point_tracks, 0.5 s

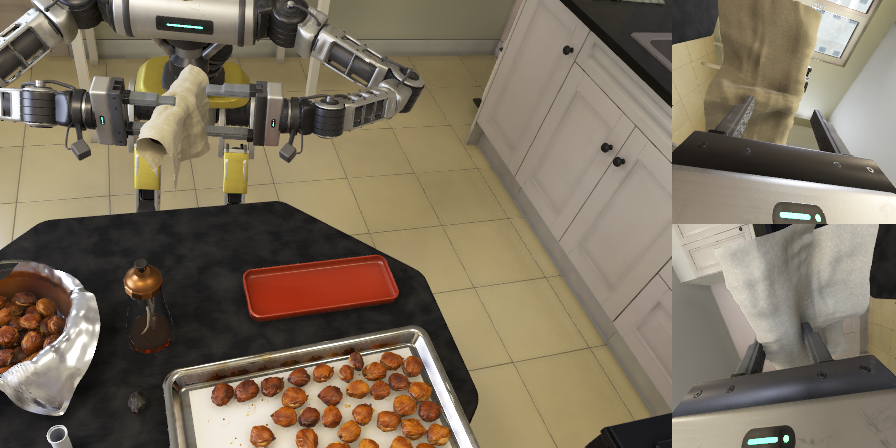R -290 -188 1005, 98 4 18, -16 68 72, 48. L -219 -202 1032, -98 -3 -18, 15 -67 -72, 79. Camera 893, 16 -67 -72
0: (95.5, 109.9, 0.983)
1: (167.4, 98.6, 0.980)
2: (169.4, 130.4, 1.029)
10: (279.4, 114.6, 1.054)
11: (212.3, 86.9, 0.996)
12: (212.3, 132.0, 1.068)

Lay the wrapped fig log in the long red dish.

0: (95.5, 110.0, 0.983)
1: (167.2, 98.8, 0.981)
2: (169.5, 129.3, 1.028)
10: (267.5, 120.5, 1.035)
11: (199.8, 86.4, 0.990)
12: (200.6, 132.2, 1.061)
